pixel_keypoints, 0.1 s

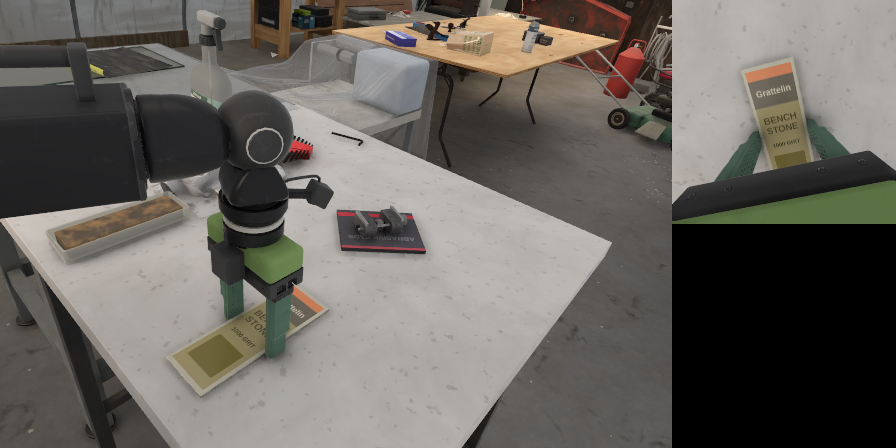R -102 126 555, -10 83 55, 72 44 -53, 71. Camera 433, 10 -83 -55

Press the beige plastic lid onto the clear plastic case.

R418528493399620488437672501
